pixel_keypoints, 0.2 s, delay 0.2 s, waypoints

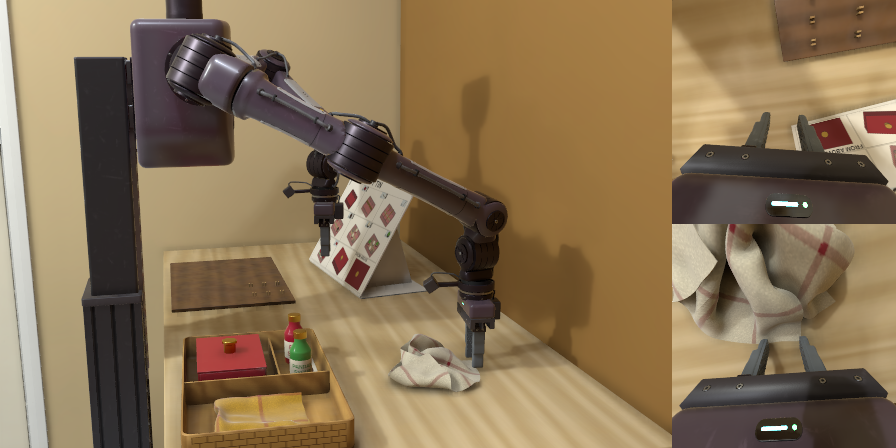R 267 256 1500, 1 98 20, -7 -20 98, 44. L -25 61 1889, 2 98 20, 4 -20 98, 39. Base. Camera 573, -1 -98 -20

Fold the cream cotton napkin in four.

R638613501640711501632692501 L488464499489532500488540500 B501500500
